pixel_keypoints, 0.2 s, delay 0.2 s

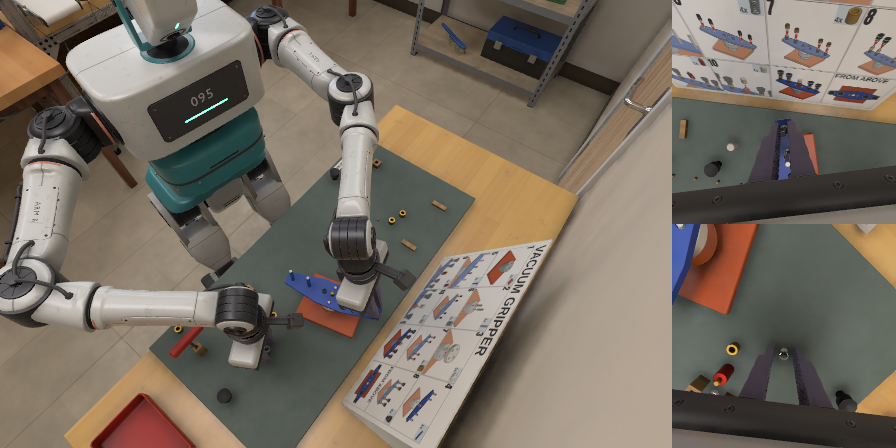R -150 268 817, 2 52 86, -14 85 -51, 30. L 78 171 779, 21 57 79, -39 79 -47, 12. Base. Camera 863, -2 -52 -86

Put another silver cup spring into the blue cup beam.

R419662500 L528587511535632514539619506 B500500500
